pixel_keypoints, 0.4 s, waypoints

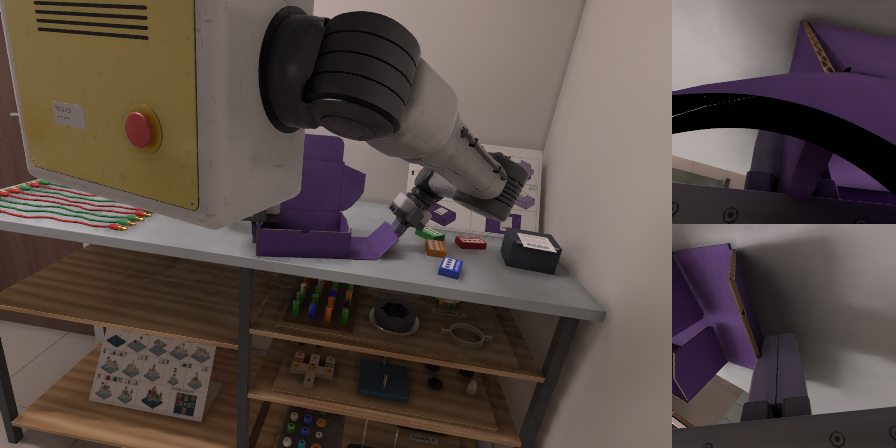R 152 28 1050, -57 79 23, 81 49 31, 0. L -195 32 999, -10 93 34, 99 5 16, 9. Base. Camera 415, 10 -93 -34

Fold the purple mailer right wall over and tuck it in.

R571471502540521500547528502 L424455502427523501418523502 B500500500
